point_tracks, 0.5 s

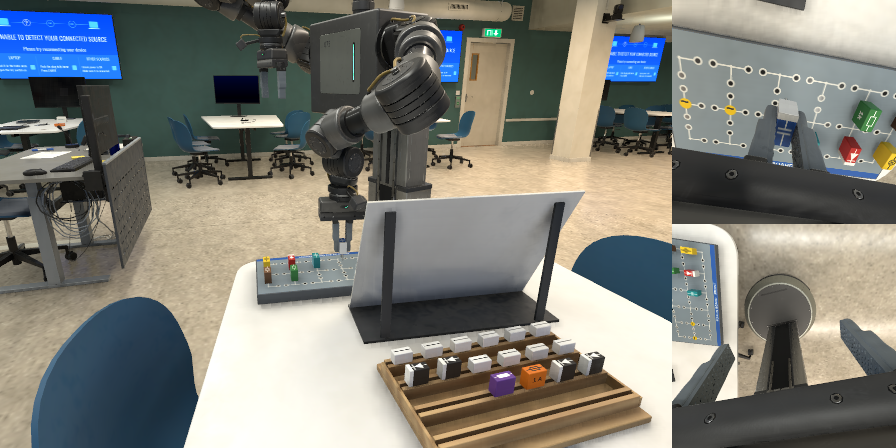R -186 -384 1208, 0 95 32, -53 -27 80, 110. L 15 54 996, 0 95 32, -99 4 -14, 16. Base. Camera 479, 0 -95 -32
0: (270.1, 49.1, 1.169)
1: (281.6, 93.4, 1.155)
2: (263.6, 92.7, 1.260)
10: (341.7, 197.5, 0.958)
11: (333.8, 245.4, 0.994)
12: (348.5, 244.7, 0.999)
base: (0.000, 0.000, 0.000)

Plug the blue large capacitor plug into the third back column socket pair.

0: (270.0, 49.1, 1.169)
1: (281.5, 93.5, 1.155)
2: (263.5, 92.8, 1.260)
10: (344.4, 200.0, 0.970)
11: (339.8, 247.3, 1.006)
12: (347.8, 246.7, 1.010)
